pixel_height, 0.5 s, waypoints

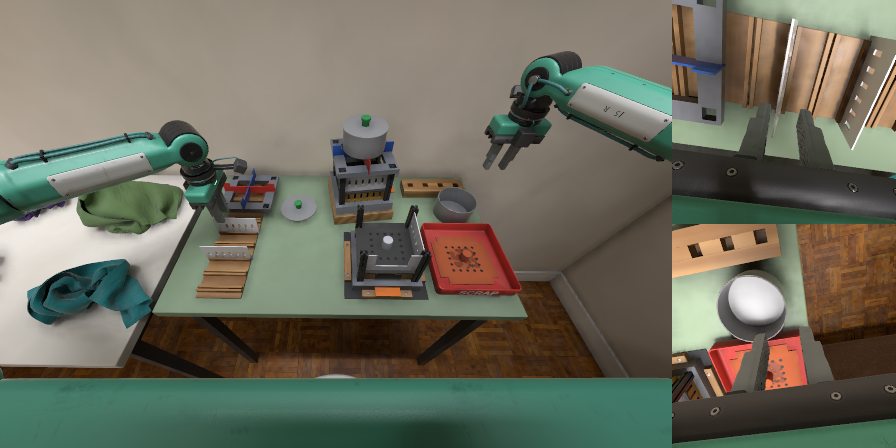R 413 389 525, 0 100 1, 100 0 -1, 30. L -303 482 436, 0 100 0, -2 0 -100, 26. Base. Head 0 50. Camera 574, 0 77 64, 100 0 0

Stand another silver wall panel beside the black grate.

R494163185 L225222054 B500500500
